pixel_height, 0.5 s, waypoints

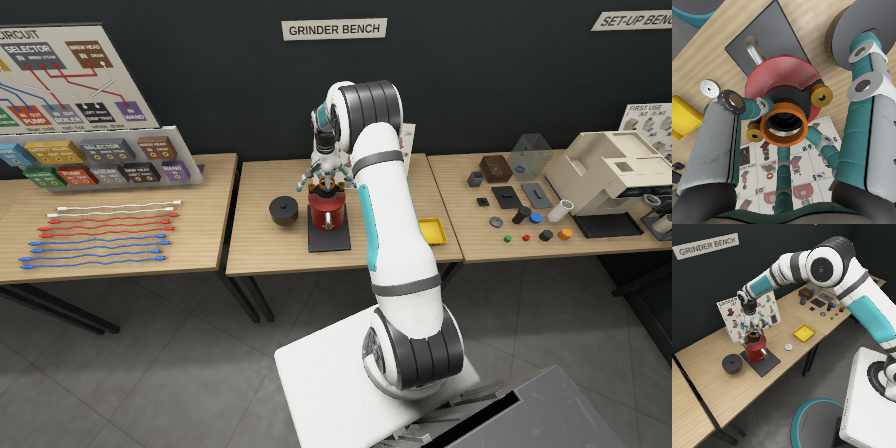R -32 768 727, 0 100 0, -10 0 100, 53, tips 0 -34 146, 100 -32 139, 20 28 146, -21 28 147, -101 -33 139. Base. Camera 1007, 0 82 58, 100 0 0

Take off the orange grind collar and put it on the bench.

R357177232500449500486t500511496i489503506m495492497r505493497l507503504 B500500500
